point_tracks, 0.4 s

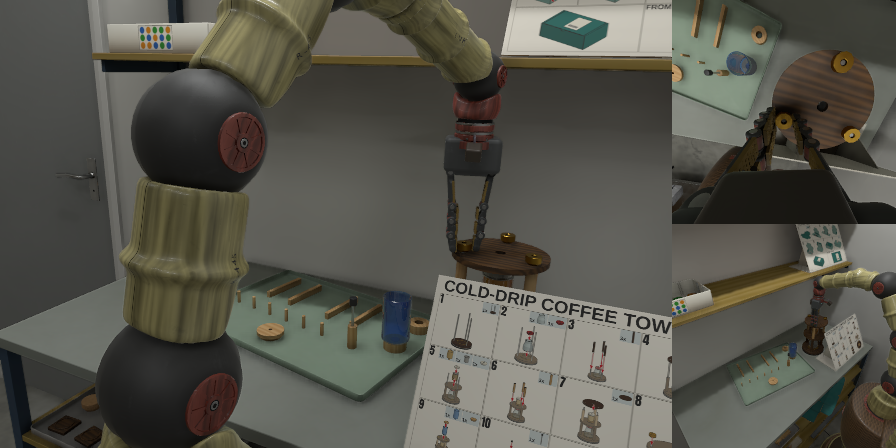R 228 25 939, -1 96 29, 98 7 -17, 26. Base. Camera 1397, 2 -96 -28
0: (469.7, 170.5, 0.905)
1: (450.5, 236.4, 0.943)
2: (477.2, 238.3, 0.935)
base: (0.000, 0.000, 0.000)

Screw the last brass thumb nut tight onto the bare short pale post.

0: (469.9, 170.3, 0.906)
1: (456.7, 233.8, 0.957)
2: (470.2, 239.9, 0.926)
